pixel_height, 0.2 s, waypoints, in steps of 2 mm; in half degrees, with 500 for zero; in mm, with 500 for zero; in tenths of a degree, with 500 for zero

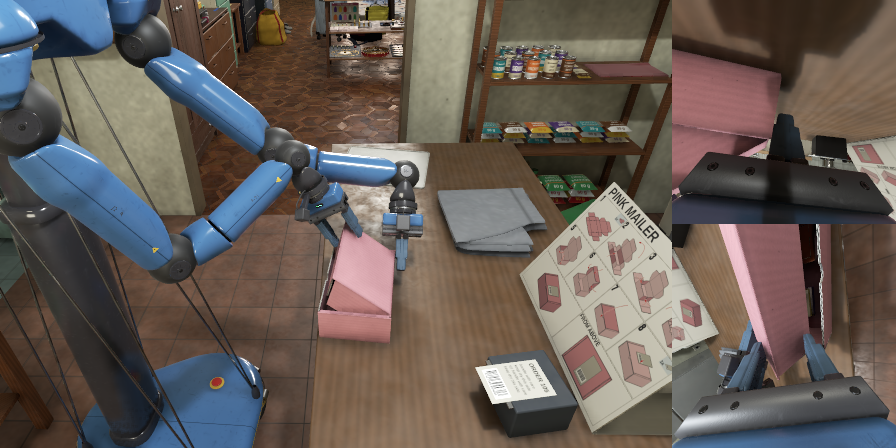R 10 636 887, 50 86 -7, -85 50 13, 54. L 140 716 870, -7 71 -70, 99 0 -10, 0. Base. Camera 1571, -1 56 83, 100 2 0

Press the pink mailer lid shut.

R345241459501500513499 L400265427500500500501 B500500500
